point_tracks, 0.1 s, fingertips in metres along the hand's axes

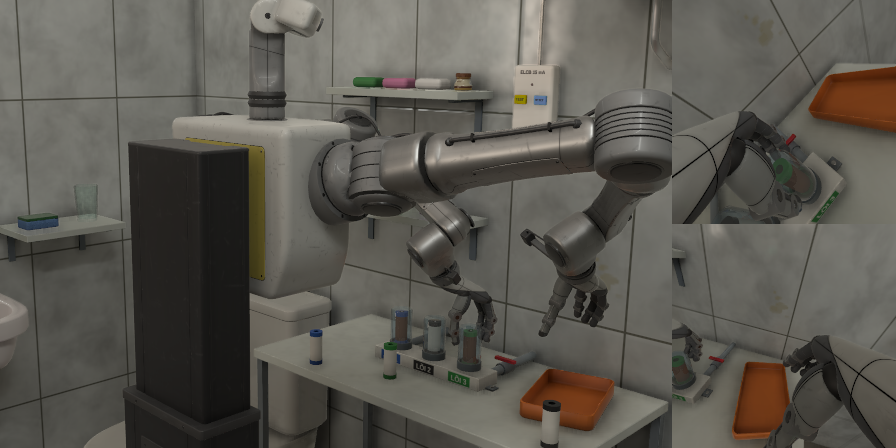R 421 180 1543, -22 85 49, 79 -14 60, 104, tips 9 -10 133, 25 112 135, 7 113 135, -11 113 131. L 291 243 1792, -2 98 20, -88 8 -47, 57, tips 13 -14 134, 25 -87 136, 6 -87 136, -11 -87 131. Base. Camera 1458, 1 -98 -19
0: (585.0, 266.7, 1.484)
1: (540.1, 326.9, 1.505)
2: (581.6, 312.8, 1.580)
3 thumb: (0.009, -0.010, 0.133)
4 index: (0.025, 0.112, 0.135)
5 middle: (0.007, 0.113, 0.135)
6 ring: (-0.011, 0.113, 0.131)
10: (472.6, 282.0, 1.769)
11: (455.4, 338.2, 1.775)
12: (484.1, 333.1, 1.810)
13 thumb: (0.013, -0.014, 0.134)
14 index: (0.025, -0.087, 0.136)
15 middle: (0.006, -0.087, 0.136)
16 ring: (-0.011, -0.087, 0.131)
base: (0.000, 0.000, 0.000)

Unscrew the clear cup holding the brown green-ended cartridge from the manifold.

0: (584.9, 266.5, 1.484)
1: (540.1, 326.8, 1.505)
2: (581.6, 312.7, 1.580)
10: (472.3, 281.6, 1.770)
11: (452.2, 335.3, 1.793)
12: (487.6, 335.5, 1.794)
13 thumb: (0.012, -0.014, 0.134)
15 middle: (0.006, -0.088, 0.136)
16 ring: (-0.011, -0.088, 0.131)
